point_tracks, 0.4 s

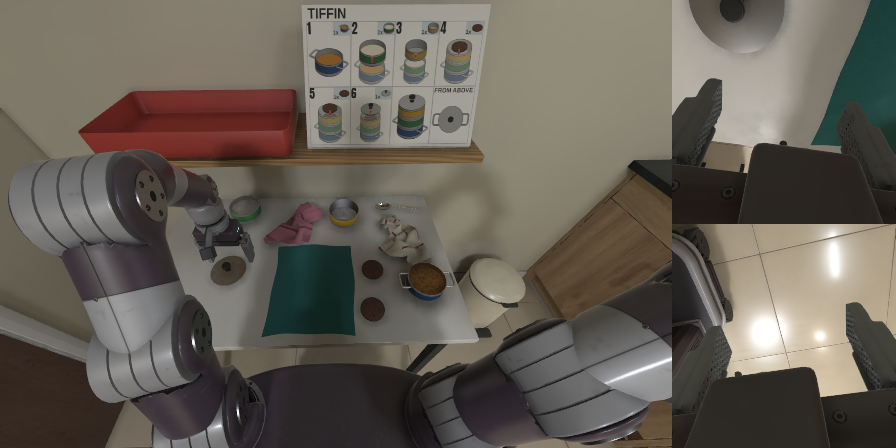R 527 288 552, 0 67 74, 100 0 0, 94. L -280 86 670, 0 67 74, 100 0 0, 94. Base. Head 0 48. Camera 701, 0 -67 -74
0: (619.9, 335.2, 0.463)
1: (548.2, 353.8, 0.551)
2: (599.7, 353.5, 0.552)
10: (214.5, 225.1, 0.581)
11: (251.8, 254.9, 0.670)
12: (209.1, 255.0, 0.669)
base: (0.000, 0.000, 0.000)
head: (-0.006, 0.836)

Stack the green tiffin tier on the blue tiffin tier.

10: (215.1, 225.7, 0.584)
11: (251.6, 254.3, 0.675)
12: (210.8, 254.4, 0.675)
head: (-0.002, 0.838)
